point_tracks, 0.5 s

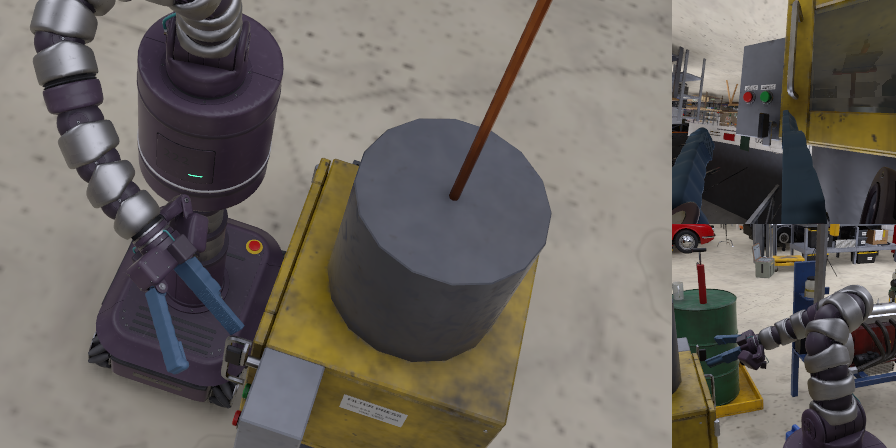R -172 169 1633, 63 76 14, 49 -53 69, 116. Camera 2632, 16 -53 -83
0: (182.6, 271.0, 1.616)
1: (206.4, 352.1, 1.586)
2: (252.8, 302.0, 1.680)

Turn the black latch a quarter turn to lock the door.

0: (173.6, 304.4, 1.606)
1: (197.2, 386.0, 1.568)
2: (242.6, 337.8, 1.671)
